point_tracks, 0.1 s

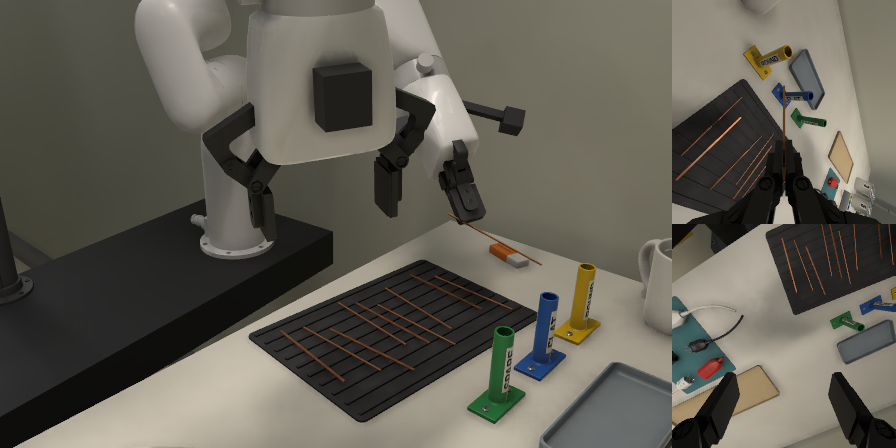R -7 -12 521, 4 88 47, 94 -18 27, 89. L 152 -27 799, 29 91 -30, 3 -33 -94, 2. Camera 445, 0 -91 -41
0: (319.1, 49.3, 0.465)
1: (256.9, 219.7, 0.506)
2: (392.2, 194.4, 0.536)
10: (430.1, 112.1, 0.835)
11: (466.4, 196.5, 0.789)
12: (462.4, 203.2, 0.809)

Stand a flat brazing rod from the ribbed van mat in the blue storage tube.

0: (319.1, 49.3, 0.465)
1: (256.8, 219.8, 0.506)
2: (392.1, 194.5, 0.536)
10: (450.6, 94.0, 0.816)
11: (487.4, 180.3, 0.770)
12: (477.2, 188.0, 0.786)
